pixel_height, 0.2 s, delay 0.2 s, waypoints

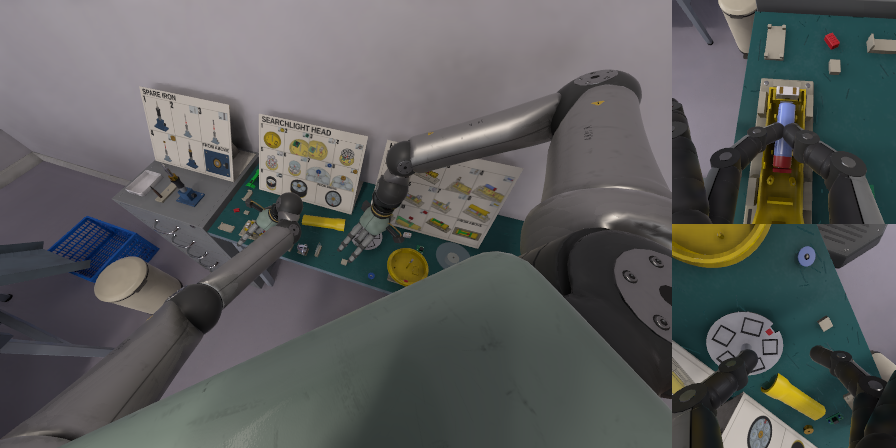R 102 637 351, -13 99 -3, -74 -12 -66, 48, tips 0 -34 144, 23 102 129, 0 32 146, -23 102 129. L -282 694 432, -63 76 17, 31 5 95, 0, tips 0 8 145, 23 -94 137, 0 -6 147, -23 -95 136. Base. Head -23 57. Camera 749, 0 84 54, 100 0 0

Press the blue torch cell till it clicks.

R369234112500500500494t500504500i500500500m500496500r500499500 L257225057500500499500t500494497i500494496m500513496r500496497 B500500500 E503500
